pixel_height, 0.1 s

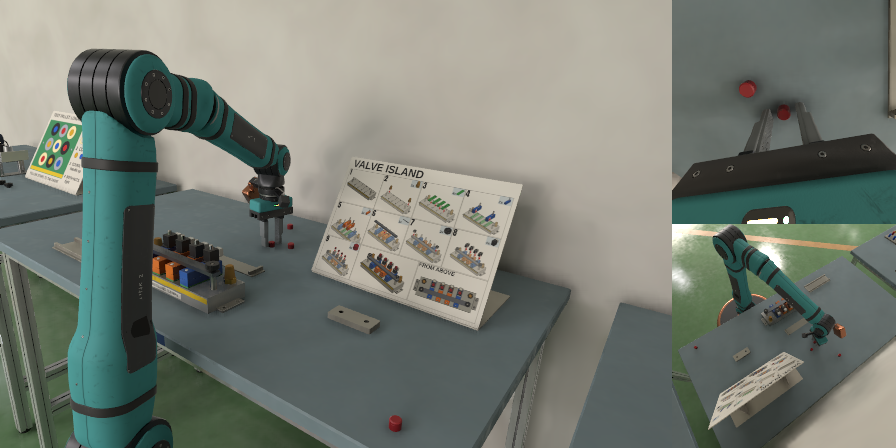R -161 451 1222, 0 100 0, -73 0 -68, 33. Camera 469, 1 31 95, 100 -4 0

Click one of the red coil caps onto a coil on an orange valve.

R270240016500500500500
